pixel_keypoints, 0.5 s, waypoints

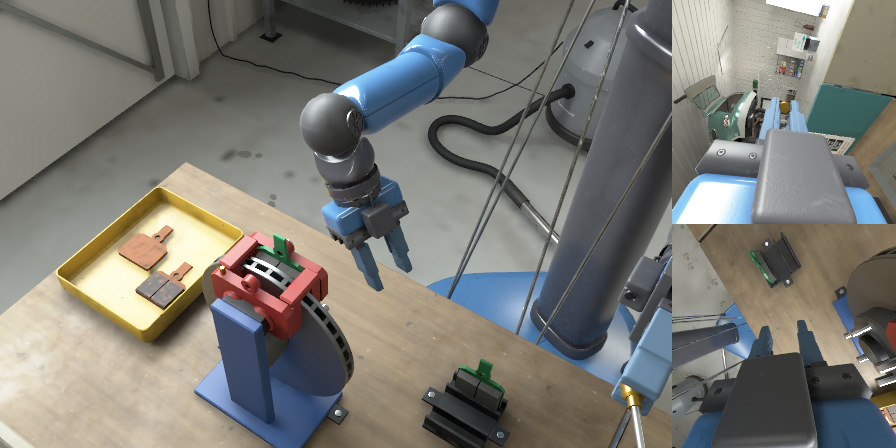R 70 62 978, 34 81 47, -82 50 -28, 37. L 234 124 560, -60 60 -54, 0 67 74, 14. Base. Camera 1727, 0 -67 -74

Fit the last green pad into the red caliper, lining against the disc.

R566512451597577486583628470 L850590500797749491805729509 B500500500
